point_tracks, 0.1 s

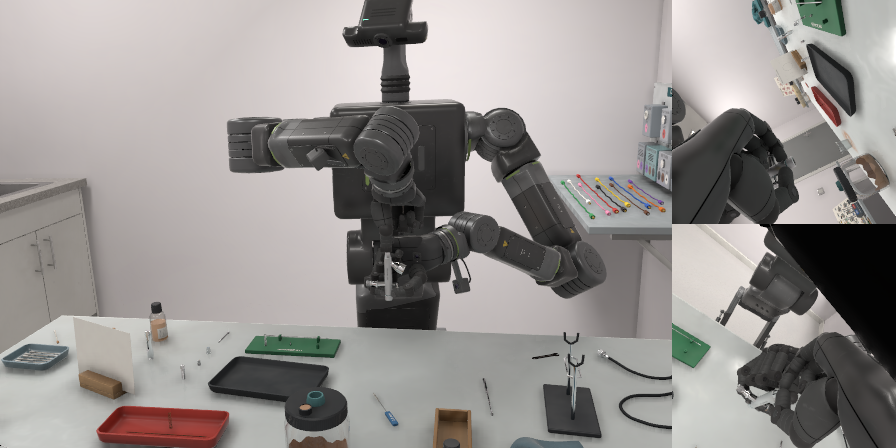R 85 44 979, 5 96 29, 22 -29 93, 0, tips 18 37 107, 19 52 108, 7 44 67, -10 41 60, -21 41 55. L 79 113 986, -36 47 -81, 92 6 -38, 0, tips 18 -35 106, 19 -55 108, 7 -45 63, -10 -43 56, -22 -42 51. Base. Camera 502, -4 -97 -24
0: (386.3, 177.2, 0.944)
1: (387.1, 252.9, 0.969)
2: (388.8, 248.7, 0.988)
3: (0.018, 0.037, 0.107)
4: (0.019, 0.052, 0.108)
5: (0.007, 0.044, 0.067)
6: (-0.010, 0.041, 0.060)
7: (-0.021, 0.041, 0.055)
10: (404.6, 255.0, 1.083)
11: (390.4, 293.7, 0.982)
12: (378.5, 292.5, 0.990)
13: (0.018, -0.035, 0.106)
14: (0.019, -0.055, 0.108)
15: (0.007, -0.045, 0.063)
16: (-0.010, -0.043, 0.056)
17: (-0.022, -0.042, 0.051)
base: (0.000, 0.000, 0.000)

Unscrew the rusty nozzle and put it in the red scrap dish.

0: (385.2, 177.6, 0.945)
1: (385.5, 253.4, 0.969)
2: (390.9, 249.5, 0.986)
3: (0.018, 0.034, 0.107)
4: (0.019, 0.056, 0.108)
5: (0.007, 0.043, 0.068)
7: (-0.021, 0.041, 0.054)
10: (404.6, 254.9, 1.083)
11: (390.3, 293.6, 0.982)
12: (378.5, 292.4, 0.990)
13: (0.021, -0.056, 0.094)
14: (0.024, -0.034, 0.090)
16: (-0.010, -0.042, 0.057)
